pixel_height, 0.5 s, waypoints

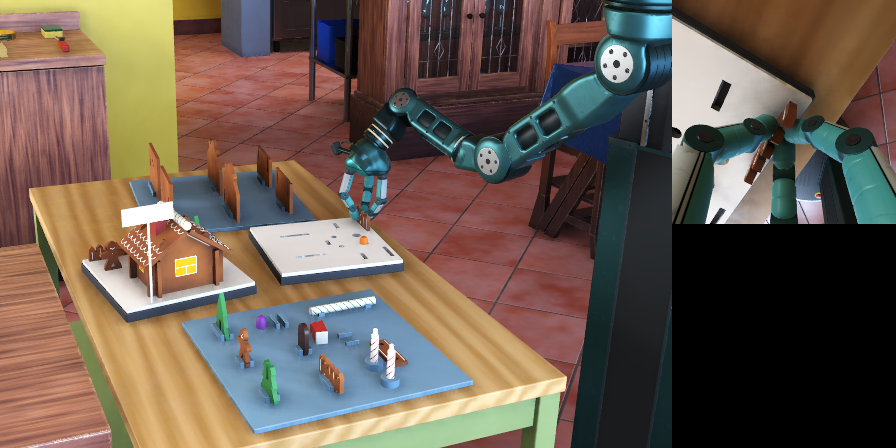R 74 739 1973, -8 100 -3, 94 9 32, 4, tips 0 -15 153, 7 4 151, -7 4 151. Base. Camera 783, 1 36 93, 100 -2 0

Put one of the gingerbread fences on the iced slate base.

R362212044500500500520t500494499i511507502m489507502 B500500500
